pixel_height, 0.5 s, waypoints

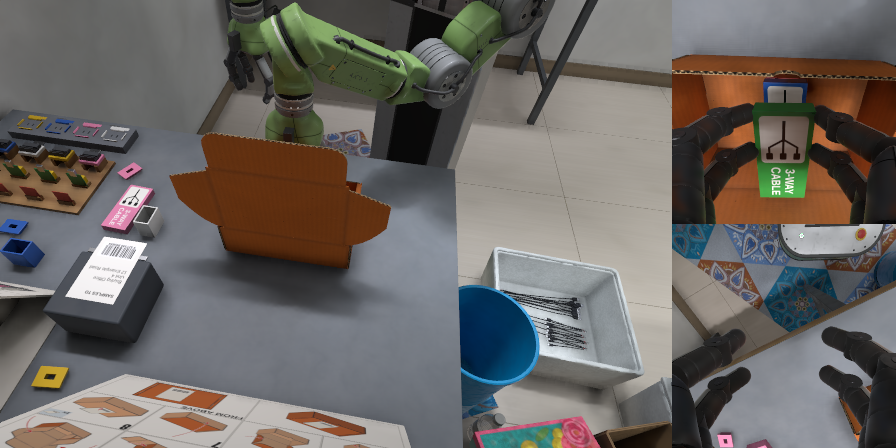R -151 508 769, 0 100 0, 81 0 -58, 61, tips 19 -38 146, 18 39 147, -18 39 146, -18 -38 146. L -55 536 515, -2 99 -12, 99 0 -15, 42, tips 18 29 146, 18 -30 146, -18 -29 146, -18 29 146. Base. Camera 634, 3 79 62, 100 -3 0

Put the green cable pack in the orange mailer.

R257086126500500500499t500500500i500500500m500500500r500499500 L296198052500500500485t500475491i500534487m500535486r500465486 B500500500
